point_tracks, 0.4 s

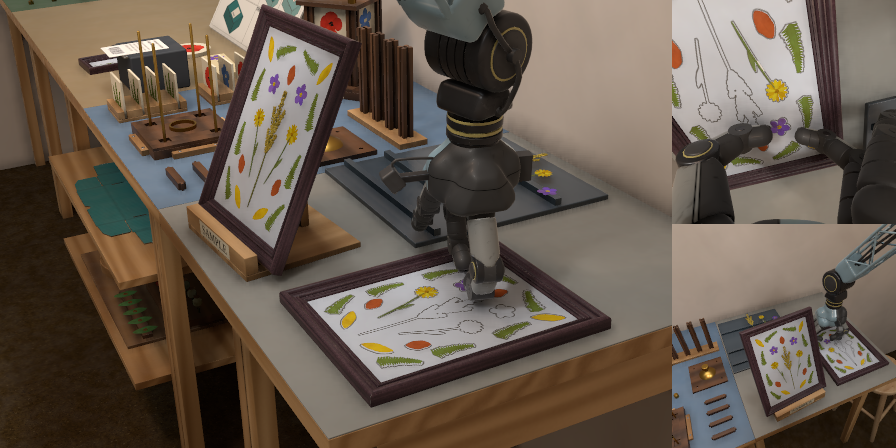R 152 61 1112, 3 88 48, -14 -47 87, 27, tips 0 -26 157, 30 122 159, 0 24 160, -30 124 157. Camera 560, -4 -90 -44
0: (471.1, 182.7, 1.054)
1: (472.5, 286.6, 1.091)
2: (462.1, 265.6, 1.132)
3: (0.000, -0.026, 0.157)
4: (0.030, 0.122, 0.159)
5: (0.000, 0.024, 0.160)
6: (-0.030, 0.124, 0.157)

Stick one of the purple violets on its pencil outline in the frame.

0: (466.1, 178.5, 1.070)
1: (466.8, 280.4, 1.110)
2: (456.8, 259.2, 1.150)
3: (0.000, -0.026, 0.158)
4: (0.030, 0.126, 0.156)
5: (0.000, 0.023, 0.160)
